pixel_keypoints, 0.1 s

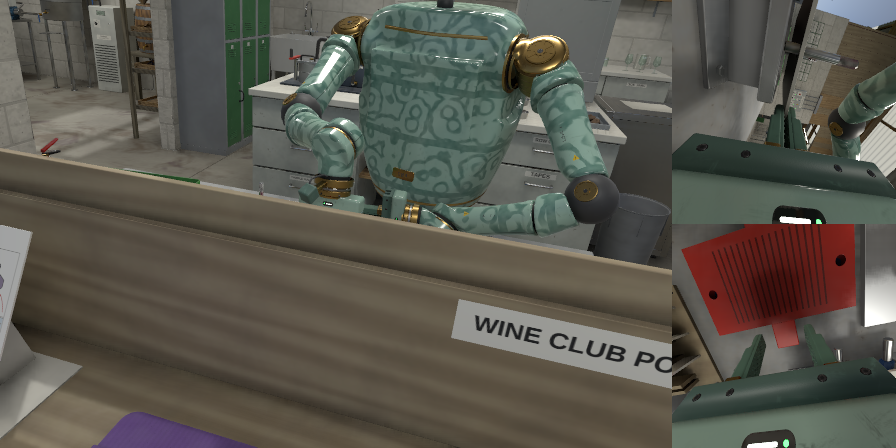R -19 62 935, -11 96 26, -96 -17 24, 55. L 32 -30 1133, -97 -14 20, 4 -91 -42, 3. Base. Camera 527, 7 -90 -42

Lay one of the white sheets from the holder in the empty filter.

R495469510507568509470556509 L566495503513471500513497507
